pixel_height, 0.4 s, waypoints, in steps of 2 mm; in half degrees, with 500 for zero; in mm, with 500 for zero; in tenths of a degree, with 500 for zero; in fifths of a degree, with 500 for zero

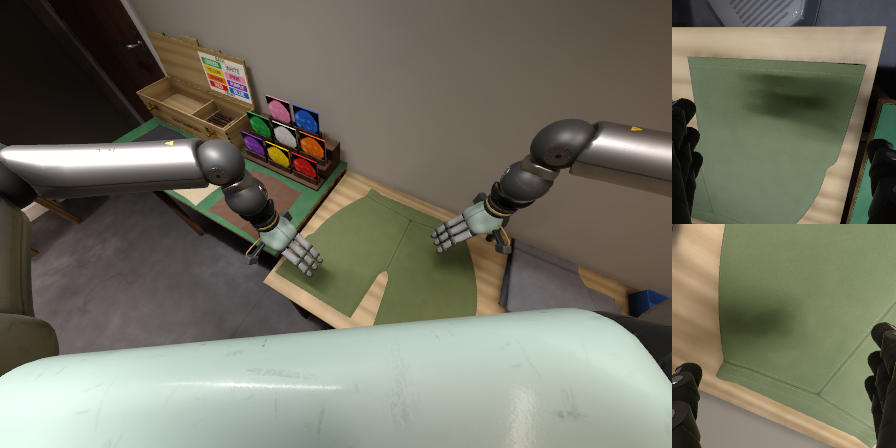R 353 546 287, 0 100 0, -100 0 -9, 126, tips 0 -75 145, 23 74 147, 0 74 147, -23 74 147. L -118 565 253, 24 97 -9, -80 24 55, 126, tips 0 76 145, 23 -74 147, 0 -74 147, -23 -74 147. Base. Head -5 58. Camera 1478, 0 85 53, 100 0 0

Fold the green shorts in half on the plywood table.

R464239466500500500500i500500500m500500500r500500500 L278244462509494528500 B500500500
